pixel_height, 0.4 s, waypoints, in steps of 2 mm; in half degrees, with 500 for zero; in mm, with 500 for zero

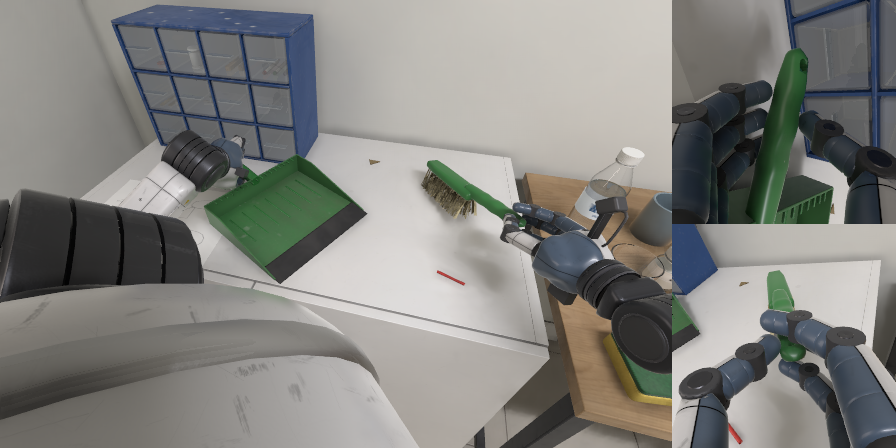R 291 367 391, -20 24 95, 98 15 16, 16, tips 0 -12 144, 23 -7 141, 0 22 147, -23 1 146. L -222 417 629, -3 56 83, 39 -75 53, 22, tips 0 20 144, 23 -18 146, 0 -19 146, -23 -12 146. Camera 1258, 0 69 72, 100 0 0

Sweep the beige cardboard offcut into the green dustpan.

R517221445501500500485t500517491i500500500m500471487r500500500 L235163421501500500485t500495498i500502500m500504499r500505498
